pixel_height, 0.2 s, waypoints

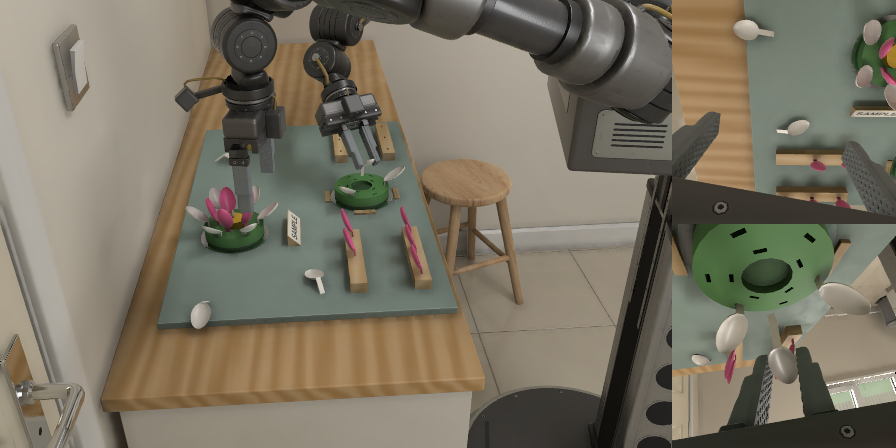R 40 576 1188, 33 64 -69, 91 -1 42, 23. L -125 474 911, 0 100 0, 16 0 99, 110. Base. Camera 679, -1 51 86, 100 3 0

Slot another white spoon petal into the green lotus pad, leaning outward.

R378169091490485495498 L256182204 B500500500
